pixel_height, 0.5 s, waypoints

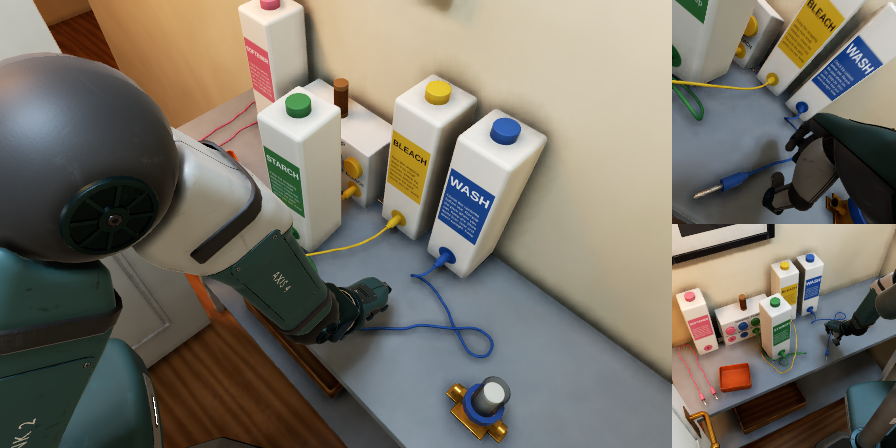R 35 697 321, -1 100 0, 75 0 66, 23, tips 16 21 107, 16 73 108, 6 44 74. Base. Camera 760, -1 80 60, 100 1 0

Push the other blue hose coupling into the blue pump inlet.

R355318062496538536501t500500500i500500500m499500500 B500500500
